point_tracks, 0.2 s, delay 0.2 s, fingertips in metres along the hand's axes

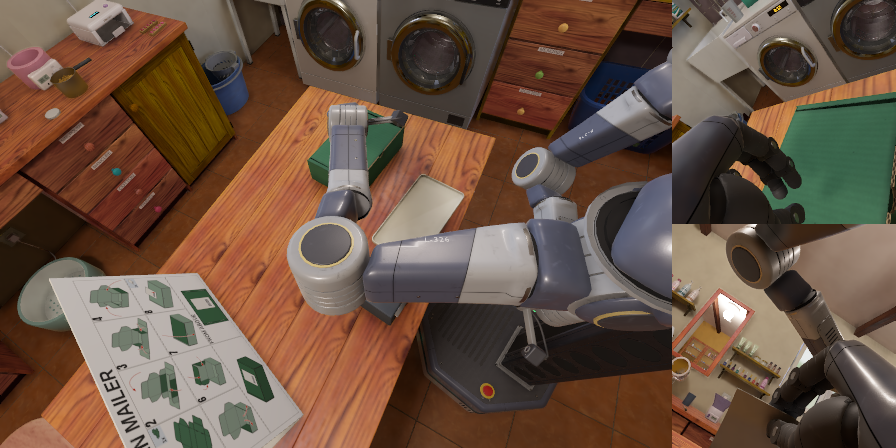R 162 86 580, -83 -1 56, -47 -54 -70, 0, tips 15 42 124, 23 53 125, 7 51 126, -10 41 57, -22 41 51. L 44 -218 806, 9 33 94, 9 94 -34, 10, tips 15 -35 124, 24 -60 125, 7 -59 125, -10 -40 66, -22 -39 60. Base. Camera 1550, -10 -49 -87
0: (497.8, 277.9, 0.512)
1: (425.6, 273.1, 0.586)
2: (422.6, 268.2, 0.573)
3 thumb: (0.015, 0.042, 0.124)
4 index: (0.023, 0.053, 0.125)
5 middle: (0.007, 0.051, 0.126)
6 ring: (-0.010, 0.041, 0.057)
7 little: (-0.022, 0.041, 0.051)
10: (350.6, 104.2, 0.693)
11: (353.2, 141.7, 0.800)
12: (351.9, 131.6, 0.811)
13 thumb: (0.015, -0.035, 0.124)
14 index: (0.024, -0.060, 0.125)
15 middle: (0.007, -0.059, 0.125)
16 ring: (-0.010, -0.040, 0.066)
17 little: (-0.022, -0.039, 0.060)
base: (0.000, 0.000, 0.000)

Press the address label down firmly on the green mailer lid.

0: (475.2, 231.1, 0.556)
1: (410.2, 231.7, 0.628)
2: (407.4, 225.9, 0.615)
3 thumb: (0.017, 0.056, 0.118)
4 index: (0.021, 0.046, 0.122)
5 middle: (0.005, 0.043, 0.121)
6 ring: (-0.011, 0.042, 0.056)
7 little: (-0.021, 0.041, 0.051)
10: (344.9, 95.1, 0.681)
11: (348.2, 133.1, 0.790)
12: (347.8, 126.3, 0.797)
13 thumb: (0.015, -0.042, 0.124)
14 index: (0.024, -0.053, 0.125)
15 middle: (0.007, -0.050, 0.126)
16 ring: (-0.010, -0.040, 0.065)
17 little: (-0.021, -0.039, 0.060)
